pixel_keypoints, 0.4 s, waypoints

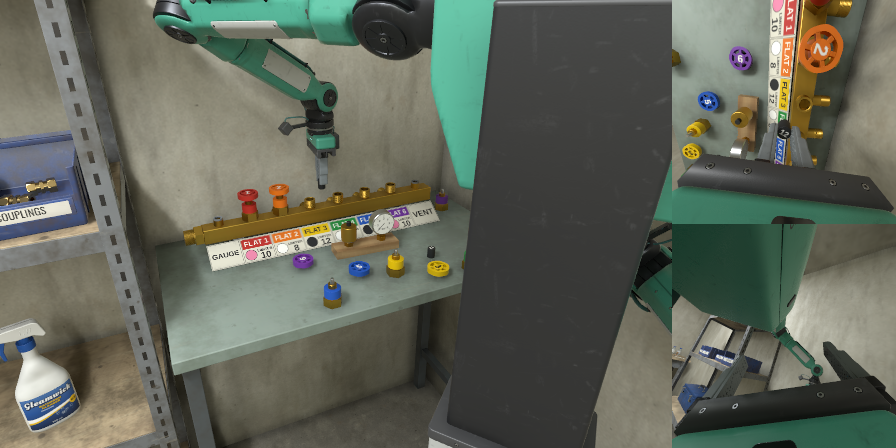R 332 -57 714, -77 -64 -1, 57 -69 44, 110. L -36 -118 1202, 2 90 44, -29 -42 86, 18. Base. Camera 609, -2 -89 -45

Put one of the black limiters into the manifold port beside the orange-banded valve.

L470373527470436522475441530 B500500500
